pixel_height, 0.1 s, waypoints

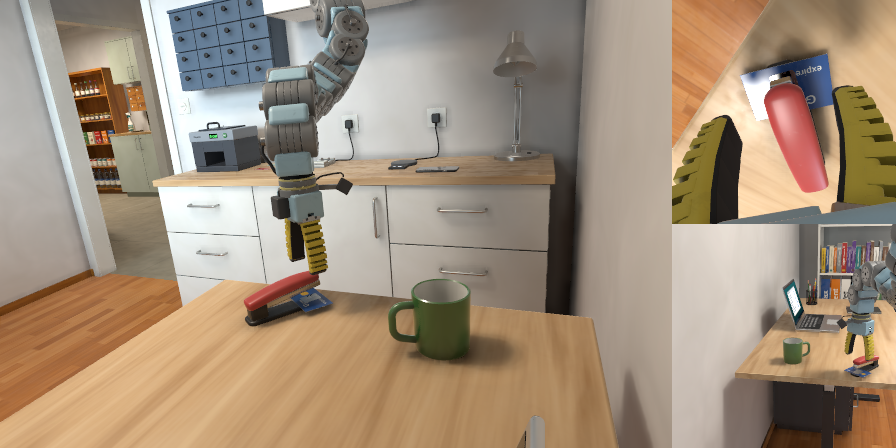R -79 281 740, 0 100 0, 49 0 -87, 68. Camera 357, -3 28 96, 100 9 0

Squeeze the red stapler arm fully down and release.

R306251094500500500516
